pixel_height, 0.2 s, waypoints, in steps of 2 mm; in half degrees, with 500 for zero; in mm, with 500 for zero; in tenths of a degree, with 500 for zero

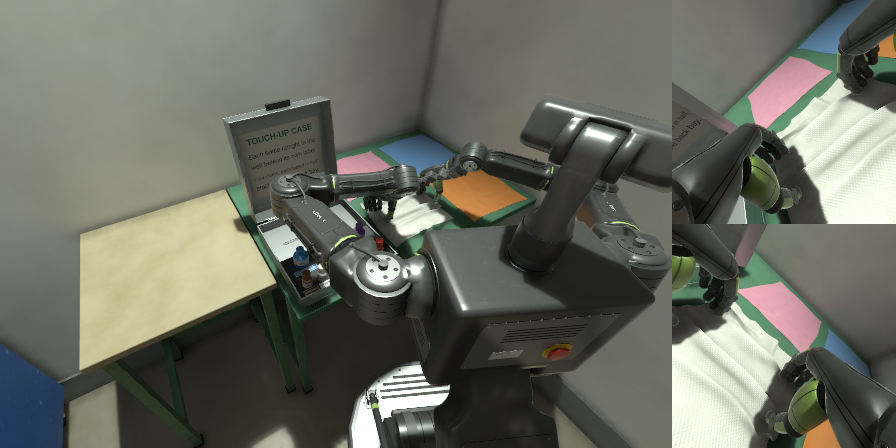R 302 667 857, -1 100 0, -62 0 78, 50, tips 16 14 124, 21 78 125, 4 78 126, -12 79 122, -27 80 109. L 146 667 774, 0 100 0, 38 0 -92, 47, tips 15 -15 124, 21 -77 126, 4 -77 125, -13 -78 122, -28 -79 109. Base. Camera 1497, 0 68 73, 100 1 0

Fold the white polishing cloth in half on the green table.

R425197411500500500496t500502500i500499500m500499500r500500500l500500500 L382214410500500500494t500495500i500503500m500502500r500500500l500500500 B500500500
